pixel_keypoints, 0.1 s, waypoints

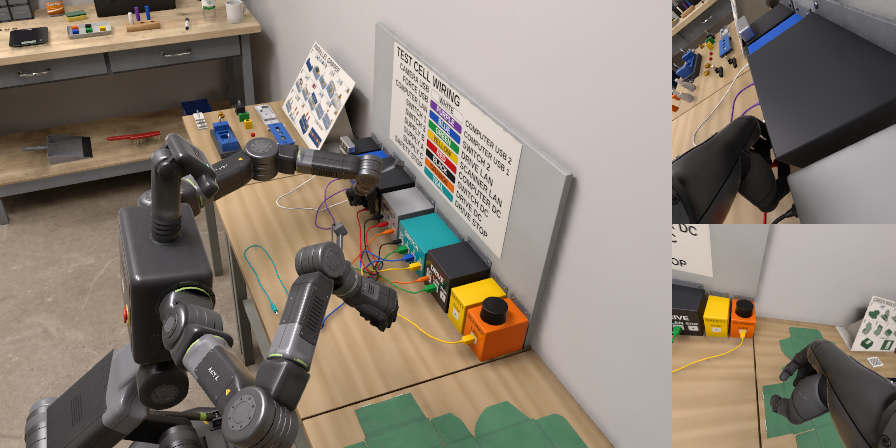R 86 191 1328, 5 63 78, 98 10 -15, 11, tips 15 28 124, 15 66 126, 7 43 74, -10 40 66, -21 40 59. L 102 -38 1996, 18 83 52, 39 43 -82, 0, tips 17 -38 105, 19 -57 107, 6 -45 63, -10 -43 56, -22 -42 51. Base. Camera 1183, 0 -81 -59

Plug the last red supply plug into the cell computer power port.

R541590500532635500550639500t499500500i500500500m500500500r500500500l500500499 L528429500535481500532477500t504481487i505521485m500500500r500501500l500500500 B500500500
